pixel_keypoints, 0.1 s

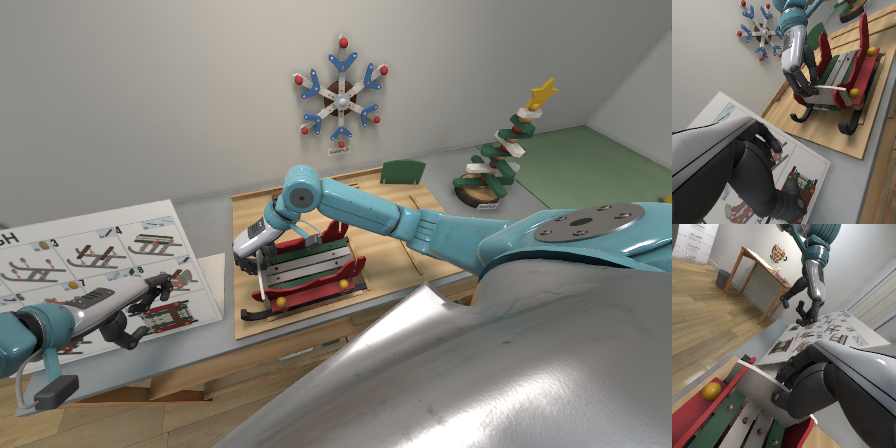R -172 97 506, -9 68 73, -95 17 -27, 1, tips 15 40 122, 23 56 125, 6 56 125. L -328 167 411, 1 62 79, -18 78 -60, 27, tips 16 -18 107, 16 -76 108, 6 -43 74. Base. Head -35 52. Camera 593, 0 -62 -79

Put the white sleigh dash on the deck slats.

R414512500426562498420564501t501513495i499493497m499493496 L268597500t500500501i499500500m500500500 B500500500
